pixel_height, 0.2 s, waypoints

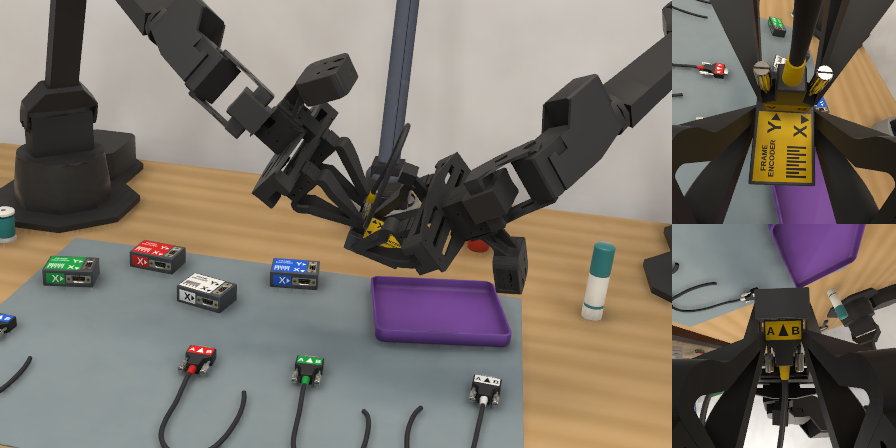R 48 351 854, 77 63 -6, 29 -26 92, 28. L 59 385 860, -72 55 42, 31 -30 90, 39. Camera 522, 2 40 92, 100 -6 0

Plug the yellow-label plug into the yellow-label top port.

R361208171500500500515 L369236137500500500496
